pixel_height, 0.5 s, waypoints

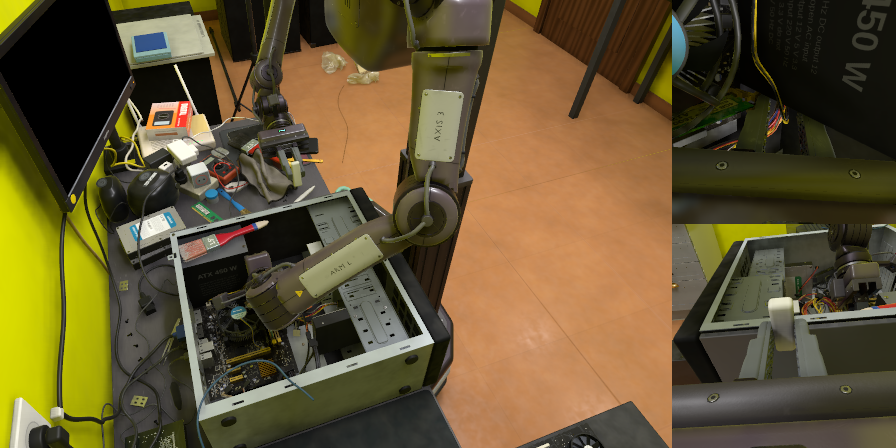R -93 692 835, 33 21 -92, -94 0 -33, 18. L -173 836 659, -25 66 71, -22 -75 62, 24. Base. Camera 901, 0 72 70, 100 0 0

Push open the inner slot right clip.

R294171210500500500491 L257272068499500500501 B500500500
